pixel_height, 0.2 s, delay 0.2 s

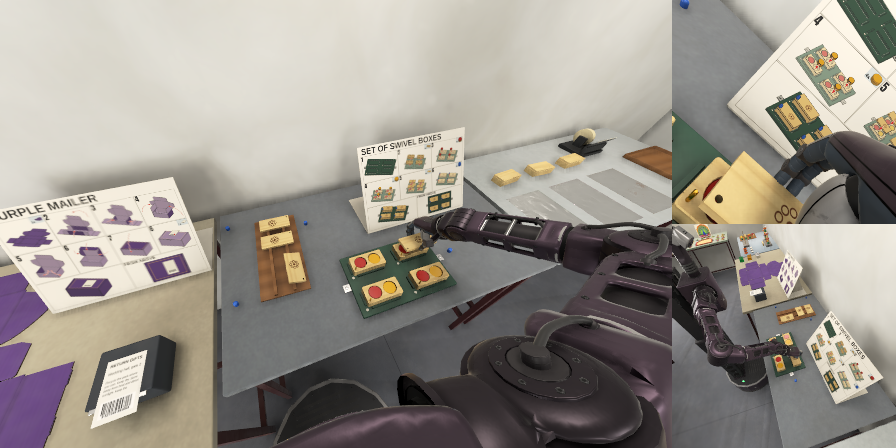R 253 573 429, 0 100 0, -33 0 94, 47, tips 12 9 105, 20 69 105, 5 69 105, -8 36 47, -18 35 43. Base. Camera 646, 0 76 66, 100 0 0

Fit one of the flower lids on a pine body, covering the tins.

R415239073500500500485t501519497i499492500m500491498r500499500l500499501 B500500500
